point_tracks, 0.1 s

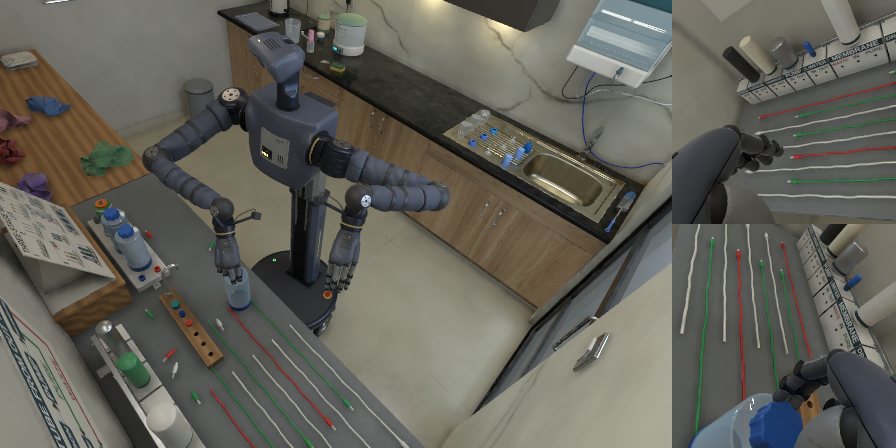R -331 159 1233, -10 67 74, 25 73 -63, 45, tips 15 15 125, 24 75 125, 6 75 126, -10 40 66, -21 39 59. L -2 131 1058, -11 67 74, 25 -70 67, 96, tips 15 12 123, 21 -106 124, 4 -106 125, -13 -107 122, -28 -104 102. Base. Camera 2079, 11 -67 -74
0: (231.0, 248.7, 1.144)
1: (234.1, 263.3, 1.253)
2: (235.6, 279.4, 1.212)
3: (0.015, 0.015, 0.125)
4: (0.024, 0.075, 0.125)
5: (0.006, 0.075, 0.126)
6: (-0.010, 0.040, 0.066)
7: (-0.021, 0.039, 0.059)
10: (339.1, 242.5, 0.969)
11: (339.2, 253.6, 1.097)
12: (328.8, 285.7, 1.019)
13: (0.015, 0.012, 0.123)
14: (0.021, -0.106, 0.124)
15: (0.004, -0.106, 0.125)
16: (-0.013, -0.107, 0.122)
17: (-0.028, -0.104, 0.102)
base: (0.000, 0.000, 0.000)

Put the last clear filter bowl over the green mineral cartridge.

0: (231.0, 248.7, 1.144)
1: (234.2, 265.3, 1.248)
2: (235.4, 277.2, 1.217)
3: (0.015, 0.024, 0.124)
4: (0.023, 0.070, 0.125)
5: (0.006, 0.070, 0.124)
7: (-0.021, 0.039, 0.058)
10: (339.0, 242.5, 0.969)
11: (339.1, 253.6, 1.097)
12: (328.8, 285.7, 1.019)
